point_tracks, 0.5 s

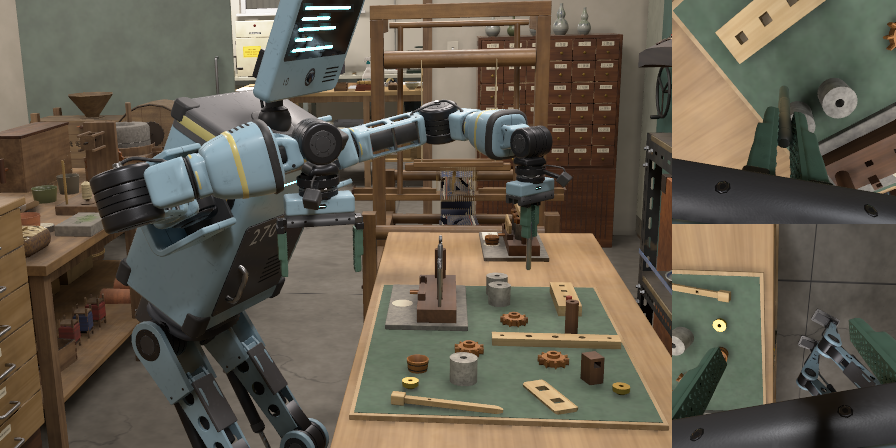R -25 70 1428, 3 97 24, -99 6 -12, 110. L 445 18 1986, 3 97 24, -81 17 -56, 11. Base. Camera 671, -3 -97 -24
0: (317.6, 194.2, 1.399)
1: (359.0, 262.5, 1.436)
2: (280.9, 267.8, 1.420)
10: (529.4, 179.6, 1.957)
11: (523.7, 232.0, 1.977)
12: (533.1, 229.7, 1.995)
base: (0.000, 0.000, 0.000)

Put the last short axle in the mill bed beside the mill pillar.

0: (317.9, 193.9, 1.399)
1: (359.3, 262.2, 1.436)
2: (281.2, 267.6, 1.420)
10: (477.1, 183.3, 1.950)
11: (473.2, 235.5, 1.973)
12: (479.3, 234.0, 1.984)
